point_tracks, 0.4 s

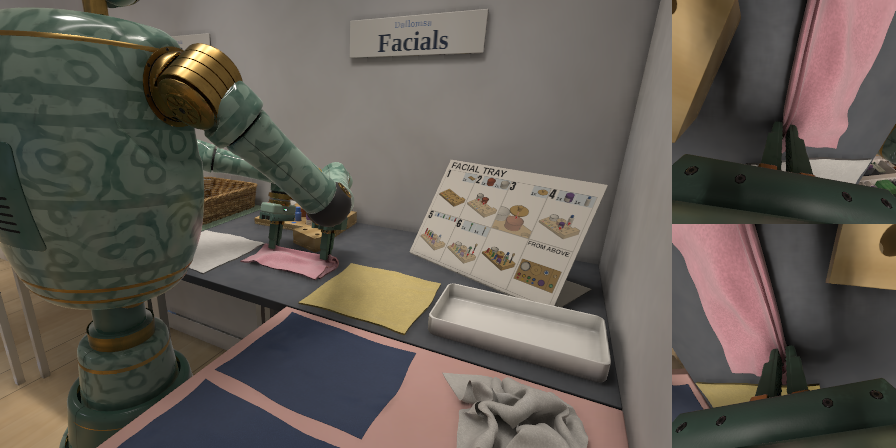R -28 85 1094, -13 99 8, 48 -1 88, 8. L -182 61 1173, -14 99 8, -48 0 -88, 7. Base. Camera 448, 1 -95 -31
0: (330.4, 210.8, 1.084)
1: (322.1, 254.5, 1.081)
2: (327.1, 253.7, 1.106)
10: (278.4, 203.2, 1.163)
11: (270.3, 243.8, 1.161)
12: (275.8, 243.4, 1.185)
base: (0.000, 0.000, 0.000)

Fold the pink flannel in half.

0: (331.5, 210.6, 1.088)
1: (321.4, 254.4, 1.077)
2: (329.7, 253.2, 1.117)
10: (279.7, 202.6, 1.168)
11: (269.2, 243.1, 1.158)
12: (278.7, 242.4, 1.198)
